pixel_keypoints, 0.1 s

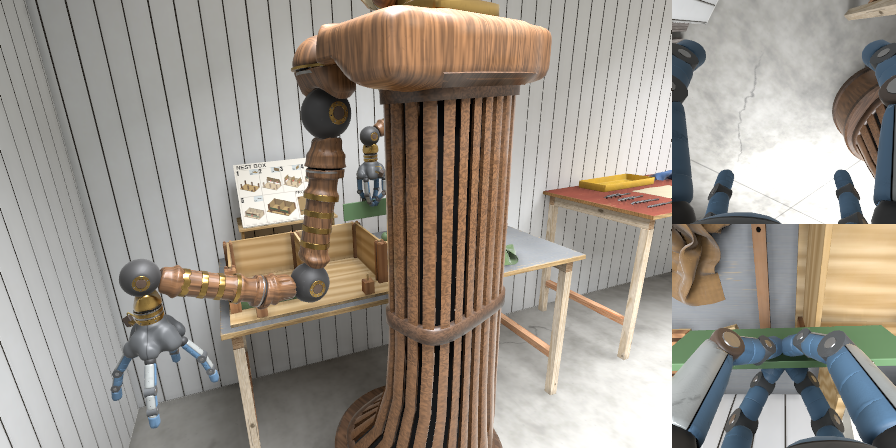R 159 -93 1617, 7 95 30, -88 -8 46, 8, tips 0 -14 176, 11 -3 176, -2 14 176, -14 3 176. L -408 386 893, 7 95 29, -20 -28 94, 195, tips 0 110 179, 110 0 179, 0 -110 179, -110 0 179. Base. Camera 683, -7 -95 -30

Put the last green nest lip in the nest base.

R526429479528471481525470478t495527480i467522472m520463467r537478468 L320673500340697500319789500 B500500500
